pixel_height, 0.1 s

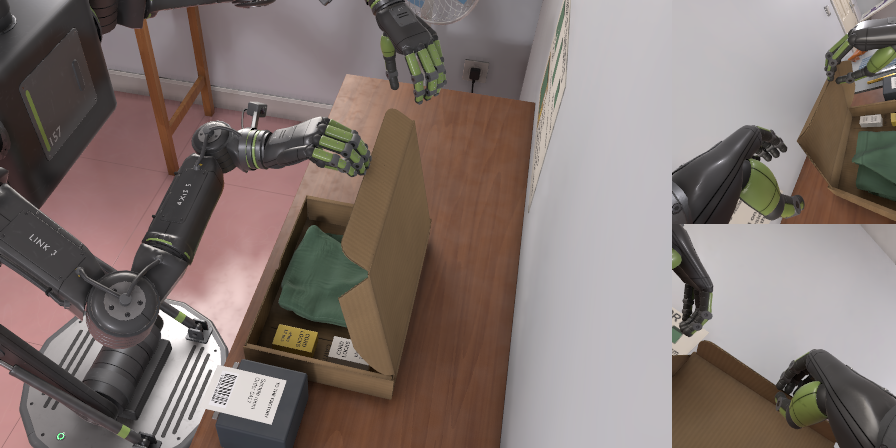R 35 719 789, 86 47 -21, 45 -88 -11, 4, tips 16 43 120, 21 61 124, 4 63 124, -12 63 122, -27 65 109. L 124 726 989, 15 96 -24, -50 28 82, 65, tips 15 -7 124, 21 -87 125, 3 -87 125, -12 -88 122, -28 -90 109. Base. Camera 1041, 0 73 68, 100 0 0

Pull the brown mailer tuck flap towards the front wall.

R360165319500500501496t501506498i500493498m500498499r500499500l500499500 L407088314500501500501t500500500i500500500m500500500r500500500l500501500 B500500500
